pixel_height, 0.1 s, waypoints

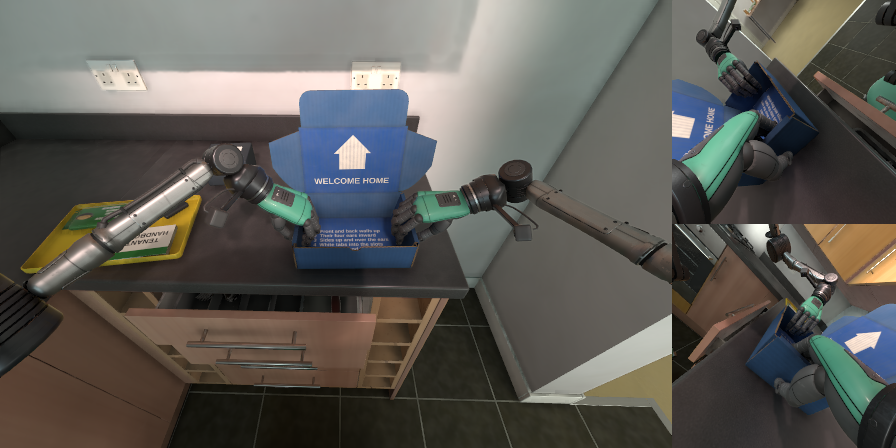R 152 424 392, -38 92 9, -92 -37 -10, 13, tips 15 37 122, 22 65 125, 3 64 125, -13 65 121, -27 66 109. L -82 427 394, 2 99 13, -99 1 11, 3, tips 16 -41 121, 21 -60 123, 4 -58 124, -12 -57 120, -28 -61 109. Base. Head 2 40. Camera 454, 0 69 72, 100 0 0

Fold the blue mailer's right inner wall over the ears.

R407238031500500499487t502522490i499482493m501488495r501497500l500498500 L296241020500500502497t502476488i500514494m500507497r501505498l500500500 B500500500 E500500
